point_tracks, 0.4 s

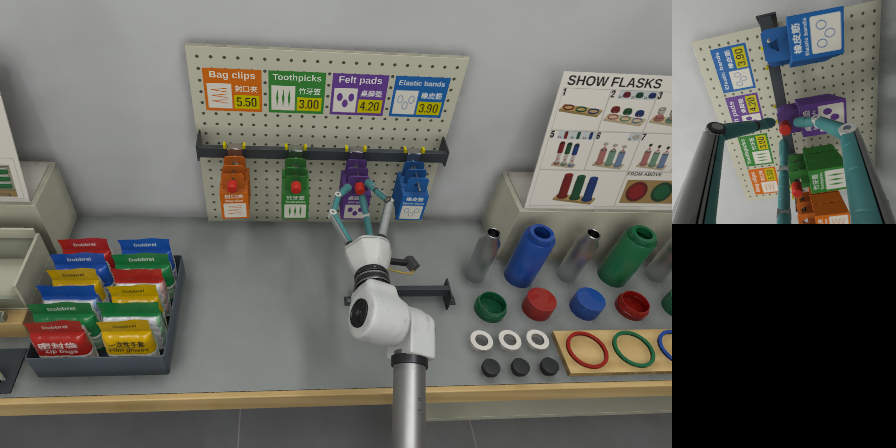R 47 -65 1009, -6 -74 66, -71 50 50, 32, tips 0 -22 199, 20 12 199, -19 11 199. Base. Camera 925, 9 -69 -72
0: (365.1, 236.2, 0.929)
1: (368.6, 182.8, 0.996)
2: (349.3, 197.0, 1.022)
3: (0.000, -0.022, 0.199)
4: (0.020, 0.012, 0.199)
5: (-0.019, 0.011, 0.199)
base: (0.000, 0.000, 0.000)

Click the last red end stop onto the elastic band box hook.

0: (371.4, 259.3, 0.887)
1: (373.2, 205.7, 0.964)
2: (353.0, 221.5, 0.987)
5: (-0.020, 0.011, 0.199)
